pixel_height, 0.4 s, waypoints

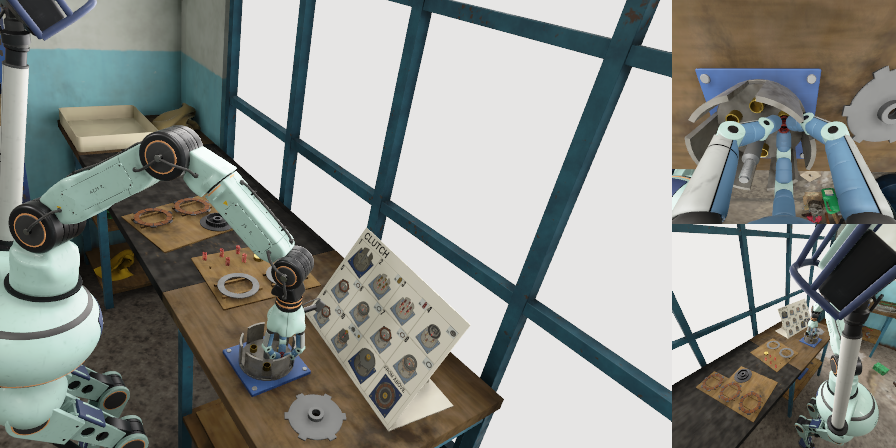R -1 868 922, 0 100 2, 9 2 -100, 8, tips 0 -12 146, 10 6 145, -11 6 145. Base. Camera 922, 7 48 88, 99 -15 0

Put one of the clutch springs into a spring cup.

R281354048500500500492t500509495i488493493m512493493 B500500500
